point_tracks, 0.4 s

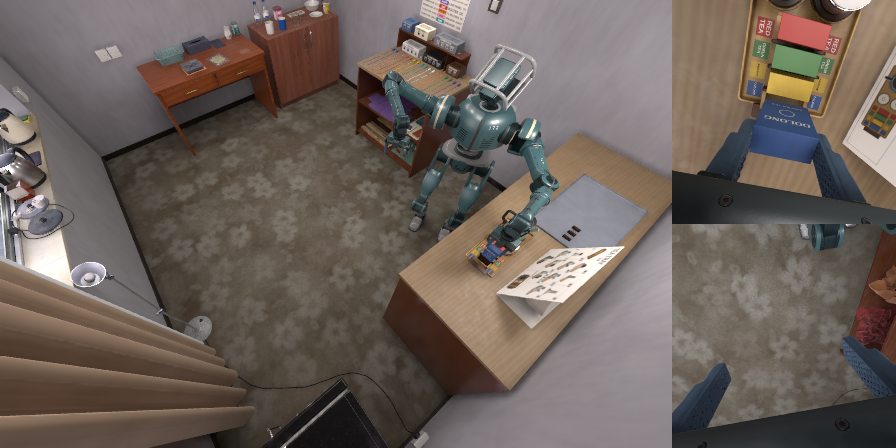R 336 -395 1549, 3 54 84, 86 42 -30, 110. L 724 115 1255, 2 55 84, 62 65 -44, 55. Base. Camera 1298, -3 -54 -84
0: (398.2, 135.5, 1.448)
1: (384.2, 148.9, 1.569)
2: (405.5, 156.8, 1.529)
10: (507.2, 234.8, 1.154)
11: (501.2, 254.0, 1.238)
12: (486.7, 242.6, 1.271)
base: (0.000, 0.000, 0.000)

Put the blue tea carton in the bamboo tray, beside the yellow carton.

0: (398.2, 135.4, 1.448)
1: (384.2, 148.8, 1.568)
2: (405.5, 156.7, 1.529)
10: (505.2, 236.6, 1.166)
11: (499.1, 255.0, 1.251)
12: (485.8, 244.5, 1.282)
